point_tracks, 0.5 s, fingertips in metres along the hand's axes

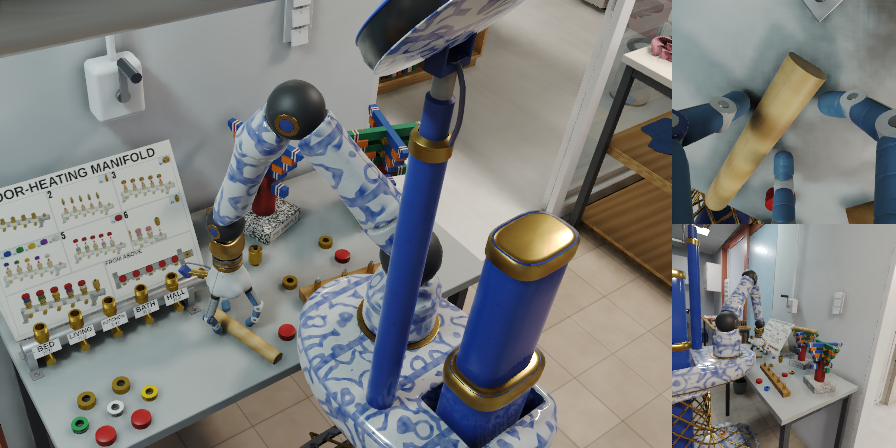R -220 197 1613, -4 80 61, 62 -46 64, 59, tips 0 -38 146, 32 19 146, -33 19 146. Base. Camera 1964, 9 -76 -64
0: (227.5, 273.8, 1.541)
1: (216.6, 327.3, 1.588)
2: (243.2, 307.0, 1.639)
3 thumb: (0.000, -0.038, 0.146)
4 index: (0.032, 0.019, 0.146)
5 middle: (-0.033, 0.019, 0.146)
base: (0.000, 0.000, 0.000)

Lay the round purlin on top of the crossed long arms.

0: (227.6, 274.5, 1.541)
1: (219.2, 326.2, 1.593)
2: (241.1, 309.5, 1.635)
3 thumb: (0.000, -0.030, 0.146)
4 index: (0.028, 0.017, 0.146)
5 middle: (-0.026, 0.015, 0.146)
